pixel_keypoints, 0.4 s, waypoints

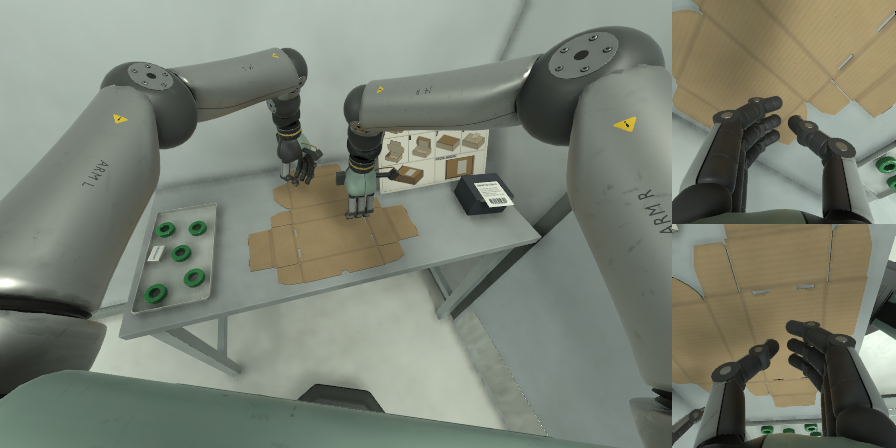R 52 -41 704, -4 63 78, 22 76 -61, 8, tips 0 -15 145, 23 11 146, 0 11 146, -23 11 146. L -110 -135 763, 4 63 78, -64 61 -47, 7, tips 0 14 144, 23 -11 146, 0 -11 146, -23 -11 147. Base. Camera 622, 0 -62 -78

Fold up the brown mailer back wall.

R522440542515484533518491541t500501500i500501500m500501500r500501500 L461391568465445557469433566t500500501i500499500m500499500r500499500 B500500500
